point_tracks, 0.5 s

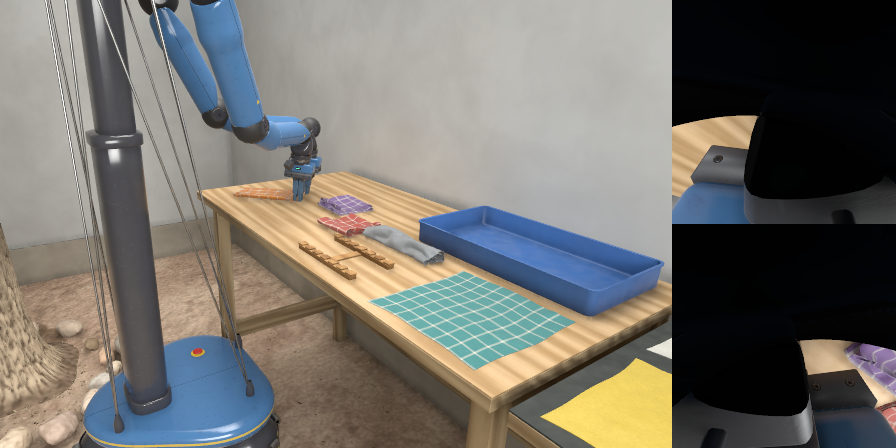R -130 -93 1697, -9 93 36, 98 16 -15, 6. L -112 -124 1786, -9 94 33, -97 -16 16, 6. Base. Camera 478, 1 -95 -32
0: (299.5, 162.2, 1.654)
1: (293.5, 195.4, 1.700)
2: (300.9, 196.6, 1.695)
10: (306.7, 156.4, 1.746)
11: (300.7, 188.4, 1.788)
12: (307.6, 189.4, 1.784)
base: (0.000, 0.000, 0.000)

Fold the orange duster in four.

0: (298.1, 160.5, 1.652)
1: (293.0, 194.0, 1.697)
2: (300.2, 195.0, 1.693)
10: (305.5, 154.0, 1.745)
11: (300.4, 186.3, 1.786)
12: (307.3, 187.1, 1.782)
base: (0.000, 0.000, -0.001)
